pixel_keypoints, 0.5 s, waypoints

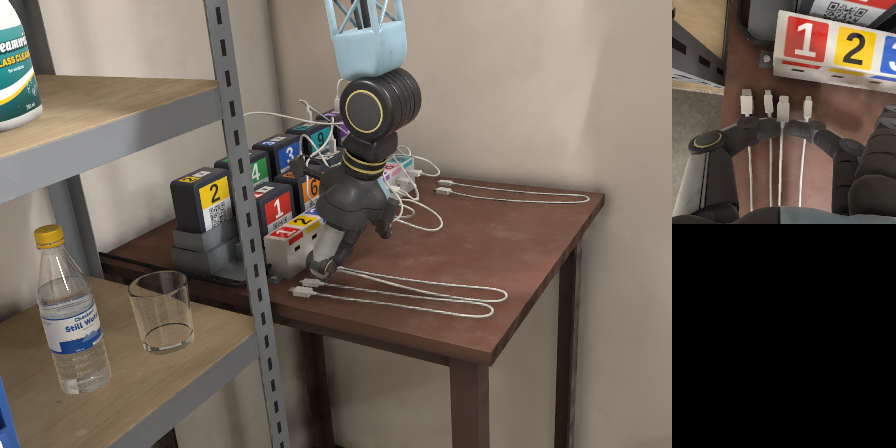R -5 63 1070, -23 79 57, 45 -43 78, 8, tips 0 -18 159, 30 125 157, 0 13 161, -30 125 157. Base. Camera 484, -9 -92 -37

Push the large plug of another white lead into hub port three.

R488408521485526498492520493t500514491i500501499m500476484r500500499 B500500500
